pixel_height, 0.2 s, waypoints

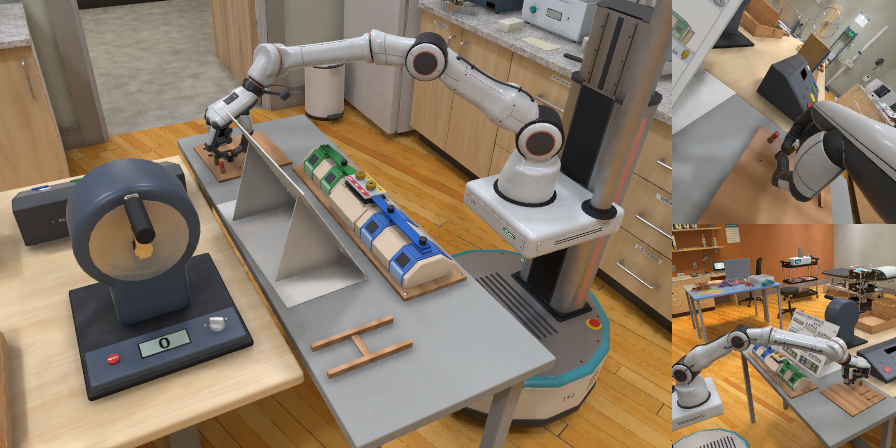R -284 795 1402, -8 100 -6, -85 -10 -52, 0, tips 25 51 154, 26 80 157, 9 63 93, -15 59 83, -31 58 75. Base. Camera 825, 1 59 81, 100 -2 0

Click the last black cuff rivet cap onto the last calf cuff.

R241150056501500501501t500503499i501496498m500500499r500500500l501500500 B500499500
